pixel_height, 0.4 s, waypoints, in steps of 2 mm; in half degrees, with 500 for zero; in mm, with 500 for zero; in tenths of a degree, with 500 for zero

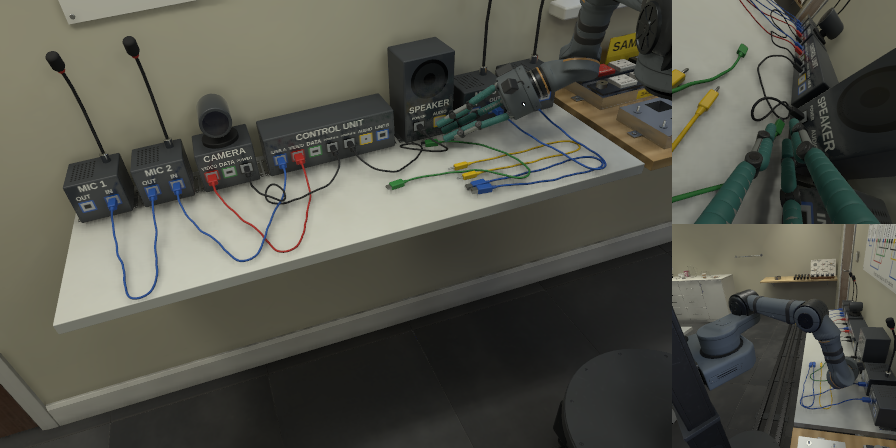R 189 590 1039, -89 46 5, -46 -89 2, 25. Base. Camera 1389, -7 63 78, 99 11 0

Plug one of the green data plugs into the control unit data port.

R436135391500498501500 B500500500
